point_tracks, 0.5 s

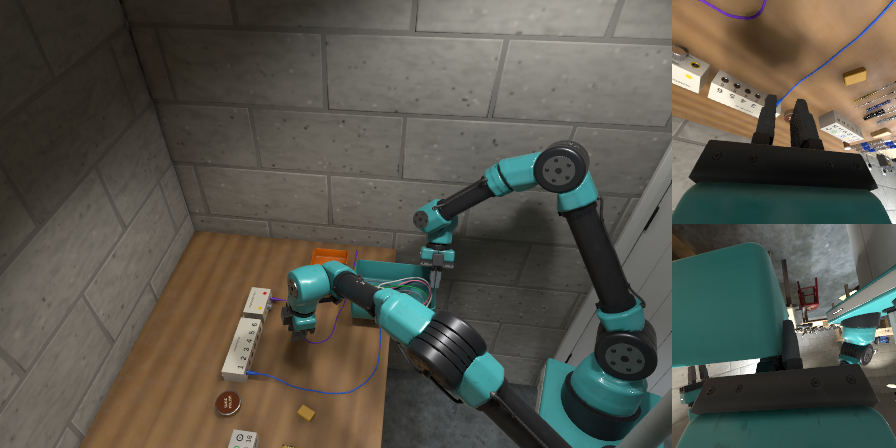R 292 176 1386, -8 99 6, 99 9 -13, 3. L -102 283 1229, -18 74 65, 30 67 -68, 21. Camera 2021, -2 -73 -68
0: (437.3, 242.0, 1.379)
1: (429.5, 281.7, 1.387)
2: (437.3, 282.5, 1.384)
10: (302.2, 301.6, 1.151)
11: (298.1, 336.7, 1.215)
12: (294.3, 324.0, 1.243)

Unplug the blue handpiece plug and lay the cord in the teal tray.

0: (437.6, 241.8, 1.378)
1: (429.9, 281.5, 1.387)
2: (436.9, 282.3, 1.384)
10: (273.3, 333.3, 1.155)
11: (265.3, 364.5, 1.222)
12: (267.4, 350.7, 1.251)
